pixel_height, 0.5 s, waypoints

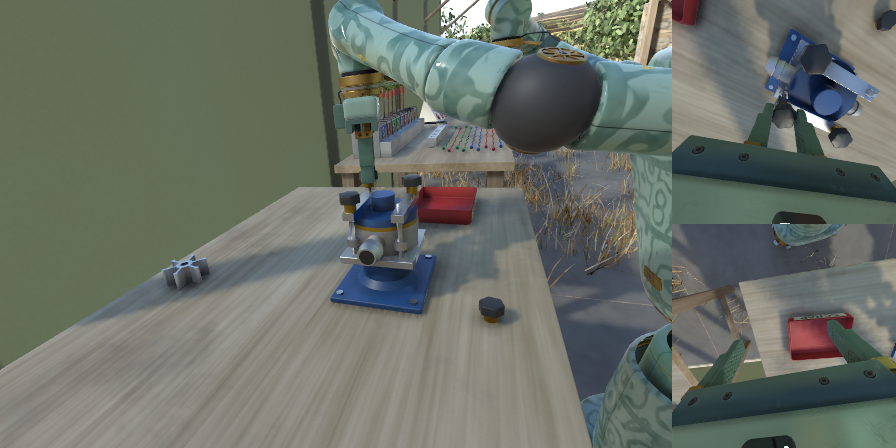R 380 96 857, 0 100 0, -29 0 -96, 110. L 40 137 574, 1 100 0, -14 0 -99, 29. Base. Camera 309, -4 36 93, 99 11 0

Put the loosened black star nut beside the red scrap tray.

R501112214 L380153196501588500473 B500500500
